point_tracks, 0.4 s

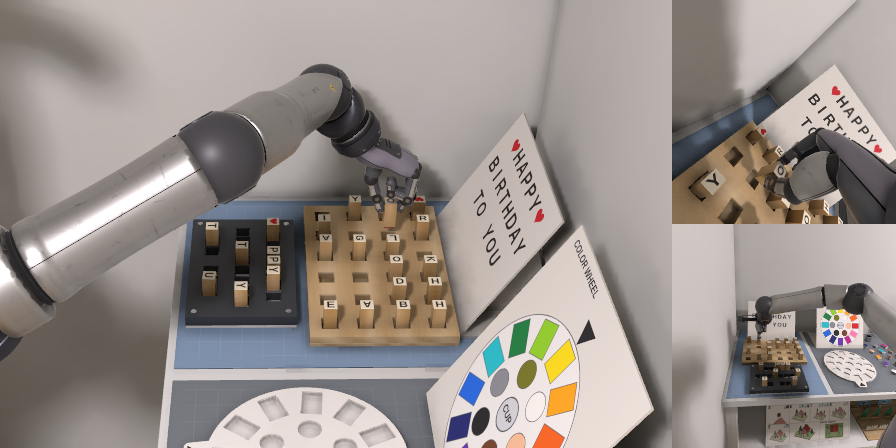R 73 -26 1481, -4 80 60, 100 0 6, 5, tips 13 26 105, 13 50 106, 6 37 57, -8 34 51. Base. Camera 927, 4 -80 -60
0: (396.8, 125.8, 1.410)
1: (380.9, 203.2, 1.480)
2: (399.9, 203.2, 1.482)
3: (0.013, 0.026, 0.105)
4: (0.013, 0.050, 0.106)
5: (0.006, 0.037, 0.057)
6: (-0.008, 0.034, 0.051)
base: (0.000, 0.000, 0.000)

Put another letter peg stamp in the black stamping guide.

0: (361.7, 110.4, 1.385)
1: (349.2, 189.9, 1.456)
2: (364.5, 189.9, 1.458)
3: (0.013, 0.032, 0.102)
4: (0.014, 0.044, 0.104)
6: (-0.008, 0.035, 0.050)
base: (0.000, 0.000, 0.001)
